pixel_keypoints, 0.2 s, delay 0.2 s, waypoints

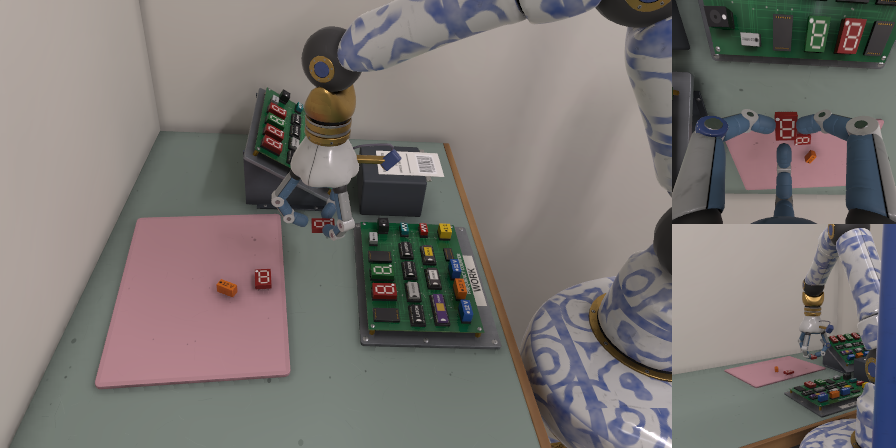R -23 1 801, -8 78 62, -44 53 -72, 29, tips 0 -19 134, 19 13 133, -23 13 133. Base. Camera 594, 6 -77 -63

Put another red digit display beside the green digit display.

R548417535542508524533526538t500503499i497497498m500500500 B500500500
